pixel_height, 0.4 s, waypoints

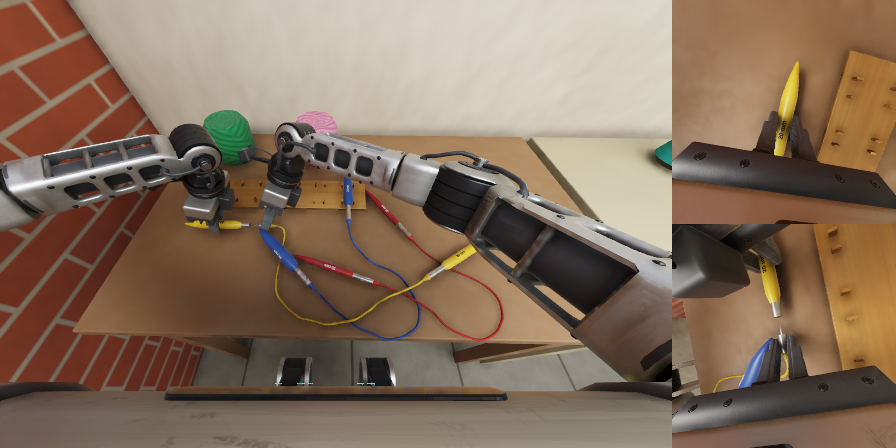R -162 422 311, -43 87 -25, 2 28 96, 11. L -280 423 311, -27 96 1, 2 0 100, 18. Base. Head 0 54. Camera 450, 0 81 59, 100 0 0

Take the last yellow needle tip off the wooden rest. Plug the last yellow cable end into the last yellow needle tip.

R266221027500501500489 L218222024500500500482 B500500500
